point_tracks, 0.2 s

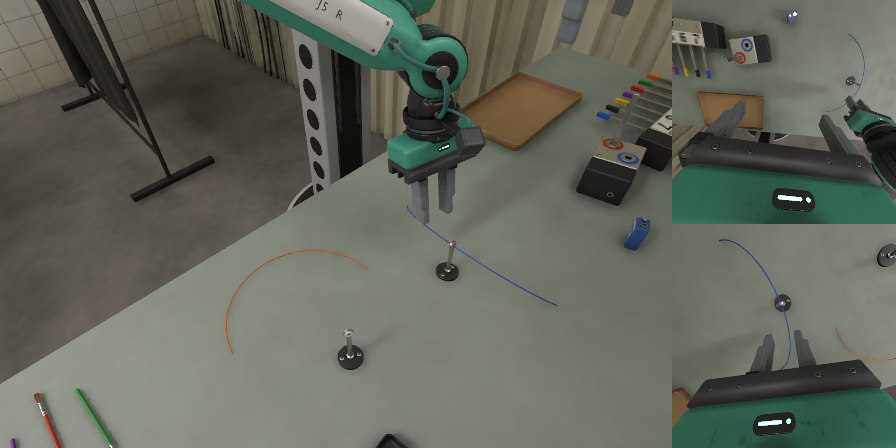R 141 -22 617, 16 80 58, -88 38 -29, 30. L 332 -263 546, 6 69 72, -80 46 -37, 110. Base. Camera 1347, -6 -69 -72
0: (430.7, 130.8, 0.548)
1: (447.0, 201.6, 0.624)
2: (418.9, 214.5, 0.610)
10: (637.8, -99.6, 0.459)
11: (565.3, 31.9, 0.521)
12: (624.0, 2.8, 0.570)
base: (0.000, 0.000, 0.000)

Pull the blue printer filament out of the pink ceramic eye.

0: (428.8, 133.4, 0.544)
1: (445.5, 204.4, 0.620)
2: (417.1, 217.4, 0.606)
10: (638.2, -99.5, 0.459)
11: (565.7, 31.9, 0.521)
12: (624.4, 2.9, 0.570)
base: (-0.003, 0.006, 0.000)
